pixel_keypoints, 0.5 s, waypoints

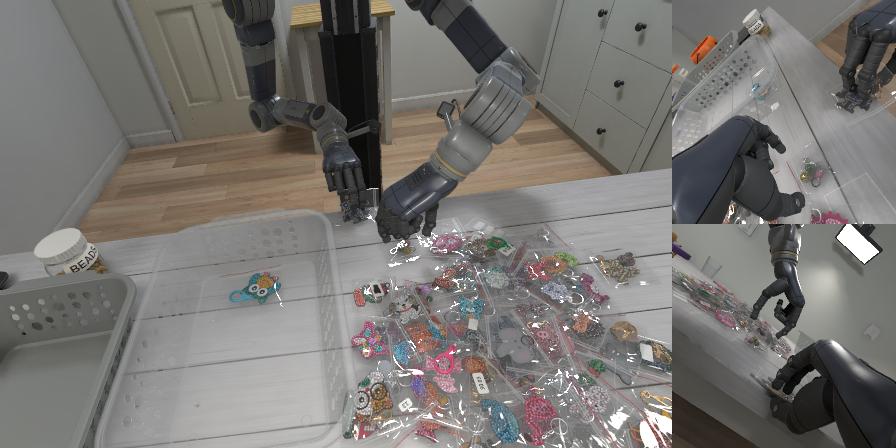R 44 -40 793, 19 98 4, 7 3 -100, 9, tips 16 34 123, 23 56 125, 6 59 124, -10 41 60, -22 41 55. L 120 15 647, 11 75 65, 99 -17 3, 35, tips 15 -12 125, 15 -81 125, 6 -44 74, -10 -40 66, -22 -39 59. Camera 502, -11 -75 -65

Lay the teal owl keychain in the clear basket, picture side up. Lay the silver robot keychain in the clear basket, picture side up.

R508378495519464490520463499t500506499i500498500m500498500r500502499l501500499 L570424500583507500554516500t500500500i499500500m500500500r500500500l500501500
